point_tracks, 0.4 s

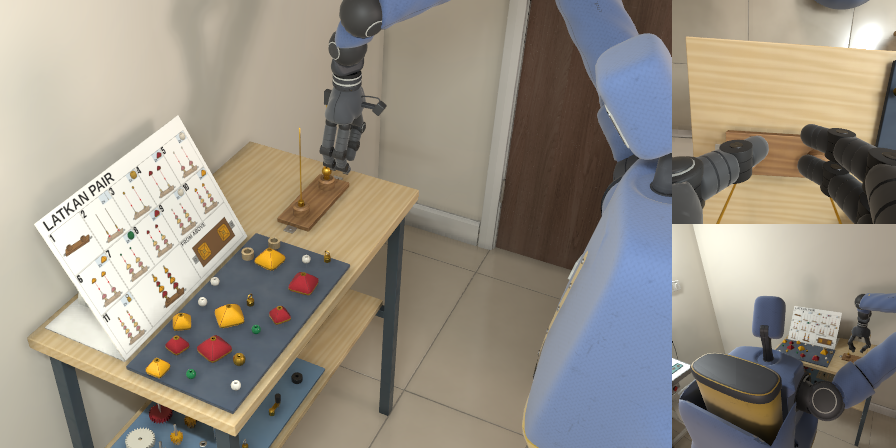R 19 -142 1919, -2 80 60, -46 53 -71, 27, tips 0 -26 177, 15 24 178, -15 24 178. Base. Camera 1945, 1 -80 -60
0: (345.3, 108.4, 1.847)
1: (348.9, 151.8, 1.936)
2: (339.0, 162.3, 1.903)
3: (0.000, -0.026, 0.177)
4: (0.015, 0.024, 0.178)
5: (-0.015, 0.024, 0.178)
base: (0.000, 0.000, 0.000)

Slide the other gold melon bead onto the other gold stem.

0: (326.4, 138.5, 1.782)
1: (331.4, 182.3, 1.871)
2: (320.8, 193.7, 1.837)
base: (0.000, 0.000, -0.001)
